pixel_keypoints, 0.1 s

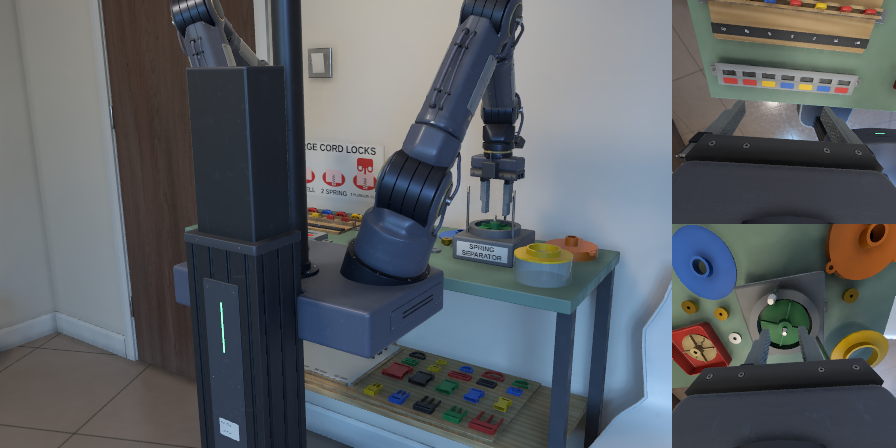R 365 -35 1469, 2 97 25, 77 14 -62, 40. L -205 -168 1697, 2 97 24, 81 13 -57, 110. Base. Camera 442, -2 -97 -24

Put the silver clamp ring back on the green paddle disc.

R652368496639443502661449490 L420335500441406500404401500 B500500500
